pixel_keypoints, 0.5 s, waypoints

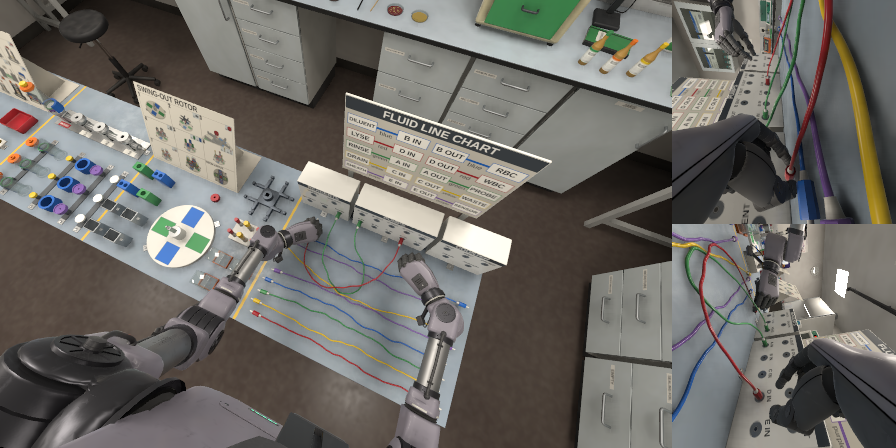R 243 118 827, 22 -43 88, -78 -61 -10, 11, tips 15 28 125, 22 64 125, 5 44 74, -11 40 66, -27 38 59. L -83 3 974, 22 -47 86, -97 -5 23, 9, tips 15 -30 124, 22 -63 125, 5 -44 74, -11 -40 66, -27 -38 59. Base. Camera 925, 0 -36 -93

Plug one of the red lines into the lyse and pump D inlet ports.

R574587500576555499570549501t500500500i500500500m500500500r500500500l500500500 L467524500475499499480500501t501495500i499506500m500500499r500500500l500500499 B500500500
